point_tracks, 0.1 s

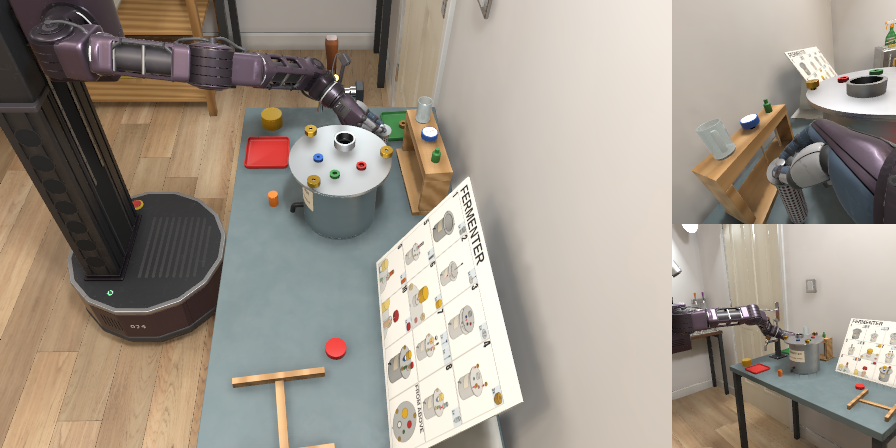R 105 -235 1307, 80 26 54, 18 75 -64, 0, tips 12 35 104, 12 57 105, 6 37 56, -9 35 50, -18 34 45. Base. Camera 1722, 1 -65 -76
0: (338.8, 104.3, 1.243)
1: (378.5, 120.8, 1.313)
2: (380.5, 126.1, 1.301)
3: (0.012, 0.035, 0.104)
4: (0.012, 0.057, 0.105)
5: (0.006, 0.037, 0.056)
6: (-0.009, 0.035, 0.050)
7: (-0.018, 0.034, 0.045)
base: (0.000, 0.000, 0.000)

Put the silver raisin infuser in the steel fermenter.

0: (338.7, 88.3, 1.210)
1: (379.4, 106.1, 1.281)
2: (381.5, 111.5, 1.268)
3: (0.013, 0.041, 0.102)
4: (0.013, 0.051, 0.104)
5: (0.006, 0.037, 0.055)
6: (-0.009, 0.036, 0.049)
